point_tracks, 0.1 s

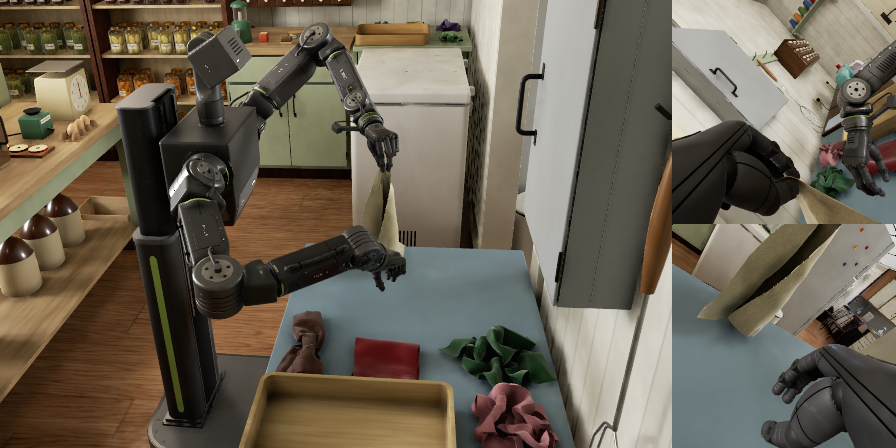R 115 132 1493, 13 80 59, 57 -55 62, 25, tips 12 21 105, 20 58 106, 5 58 105, -8 34 55, -18 33 50. L 115 -134 1557, 21 98 -4, -29 10 95, 0, tips 13 -36 103, 19 -45 105, 5 -45 104, -9 -36 47, -18 -35 42. Base. Camera 1675, -3 -88 -47
0: (380.5, 239.5, 1.422)
1: (380.2, 286.5, 1.479)
2: (390.4, 274.7, 1.506)
3: (0.012, 0.021, 0.105)
4: (0.020, 0.058, 0.106)
5: (0.005, 0.058, 0.105)
6: (-0.008, 0.034, 0.055)
7: (-0.018, 0.033, 0.050)
10: (372.3, 118.3, 1.562)
11: (381.5, 167.8, 1.566)
12: (384.5, 166.3, 1.547)
13: (0.013, -0.036, 0.103)
14: (0.019, -0.045, 0.105)
15: (0.005, -0.045, 0.104)
16: (-0.009, -0.036, 0.047)
17: (-0.018, -0.035, 0.042)
base: (0.000, 0.000, 0.000)

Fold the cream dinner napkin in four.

0: (380.0, 239.6, 1.421)
1: (378.4, 285.7, 1.481)
2: (389.4, 273.8, 1.508)
3: (0.012, 0.020, 0.105)
4: (0.020, 0.059, 0.106)
6: (-0.008, 0.034, 0.056)
10: (372.2, 118.3, 1.561)
11: (381.5, 167.8, 1.566)
12: (384.5, 166.3, 1.547)
13: (0.013, -0.042, 0.101)
14: (0.019, -0.041, 0.103)
15: (0.005, -0.042, 0.103)
17: (-0.018, -0.035, 0.043)
